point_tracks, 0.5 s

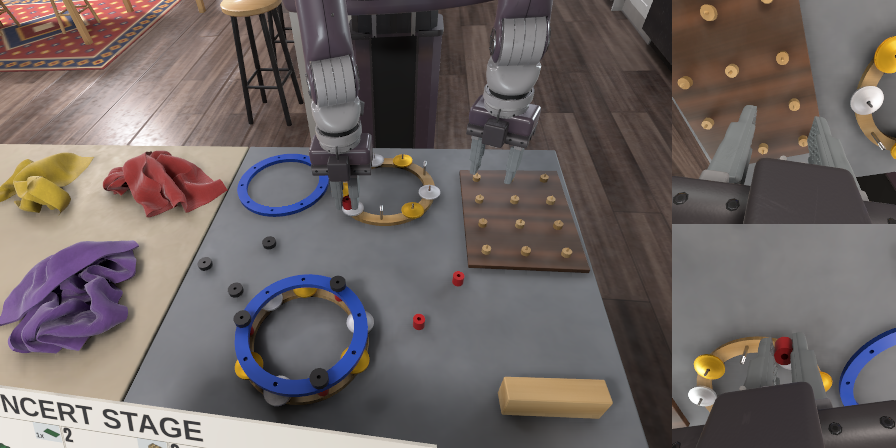R 20 -43 748, 11 70 71, -99 -1 17, 17. L 271 -94 736, 10 69 71, -84 -33 44, 49. Base. Camera 592, -10 -70 -71
0: (339.3, 141.7, 0.663)
1: (356.6, 198.7, 0.745)
2: (336.0, 198.6, 0.751)
10: (504.4, 106.7, 0.650)
11: (472.4, 163.1, 0.751)
12: (512.3, 173.8, 0.720)
base: (0.000, 0.000, 0.000)

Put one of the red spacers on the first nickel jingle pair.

0: (338.2, 94.0, 0.732)
1: (353.1, 150.7, 0.815)
2: (336.3, 150.9, 0.820)
10: (504.3, 106.5, 0.650)
11: (472.3, 163.0, 0.751)
12: (512.2, 173.8, 0.720)
